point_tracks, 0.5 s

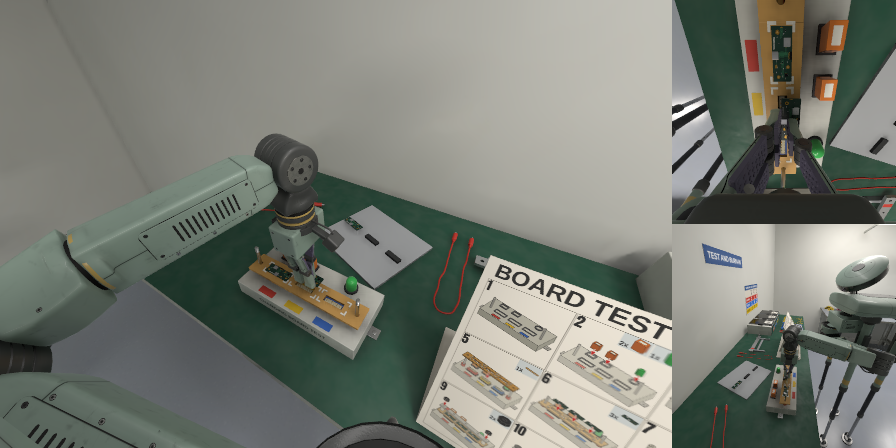R -58 102 534, 5 77 64, 53 -56 63, 6. Base. Head 23 41. Camera 535, 0 -75 -66
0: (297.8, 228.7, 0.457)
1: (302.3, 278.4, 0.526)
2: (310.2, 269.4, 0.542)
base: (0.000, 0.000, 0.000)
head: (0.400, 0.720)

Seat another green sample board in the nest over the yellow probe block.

0: (293.7, 237.5, 0.464)
1: (298.9, 284.7, 0.533)
2: (304.9, 277.7, 0.546)
